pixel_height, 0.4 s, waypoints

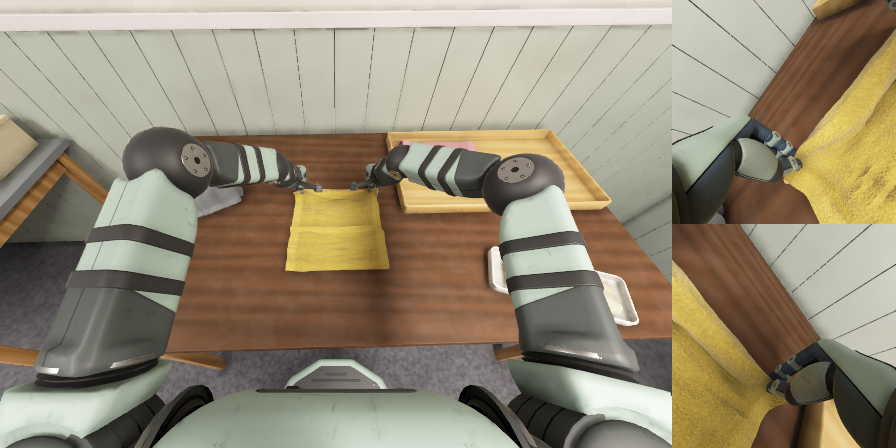R 109 582 545, 0 100 6, -7 -6 100, 0, tips 13 32 105, 18 44 106, 7 44 106, -11 38 103. L -107 581 538, 0 100 7, -7 7 -100, 0, tips 13 -30 105, 18 -43 106, 1 -42 105, -11 -38 102. Base. Head 0 55. Camera 622, 0 82 57, 100 0 0

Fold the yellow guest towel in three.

R371185066503500500500t504535480i497477488m497488493r500500500 L300186066503500500500t505464480i498521488m503511494r500500500 B500500500
